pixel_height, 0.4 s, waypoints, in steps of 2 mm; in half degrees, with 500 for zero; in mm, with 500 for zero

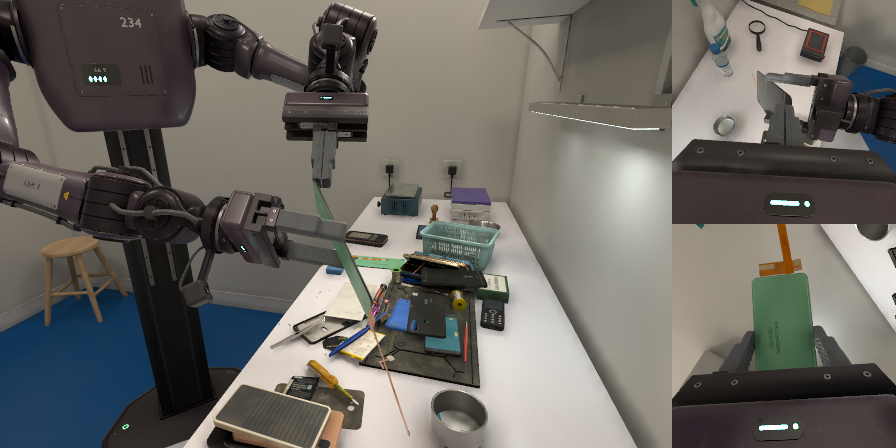R -5 161 395, 97 15 -17, 1 71 70, 72. L -20 87 445, -7 69 -72, -100 -4 5, 0. Camera 1214, -1 32 95, 100 3 0

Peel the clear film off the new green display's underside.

R334245527500500500483 L334176563501518517500
